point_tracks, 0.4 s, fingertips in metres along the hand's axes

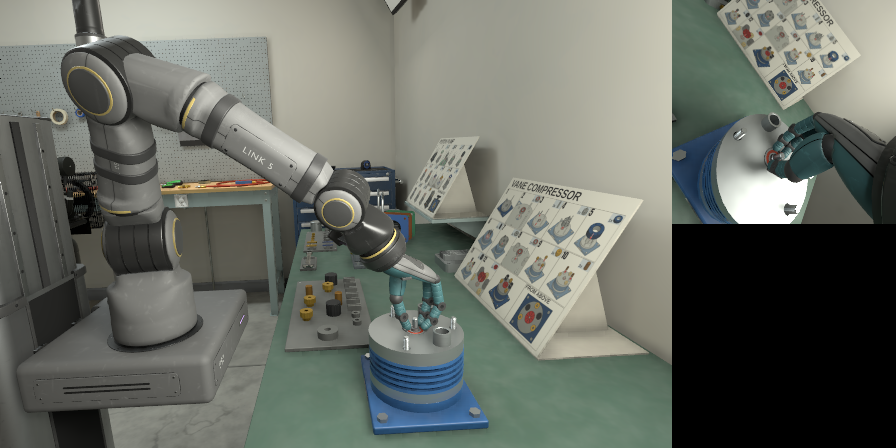R 115 142 570, 4 98 20, 96 -9 25, 12, tips 13 27 105, 20 52 105, 5 51 106. Base. Camera 368, -4 -98 -20
0: (413.9, 240.8, 0.547)
1: (403.8, 322.5, 0.566)
2: (424.0, 319.1, 0.574)
3 thumb: (0.013, 0.027, 0.105)
4 index: (0.020, 0.052, 0.105)
5 middle: (0.005, 0.051, 0.106)
base: (0.000, 0.000, 0.000)

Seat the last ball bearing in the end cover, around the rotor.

0: (413.8, 221.3, 0.553)
1: (401.9, 303.1, 0.572)
2: (425.1, 299.2, 0.582)
3 thumb: (0.012, 0.022, 0.104)
4 index: (0.020, 0.057, 0.105)
5 middle: (0.005, 0.057, 0.105)
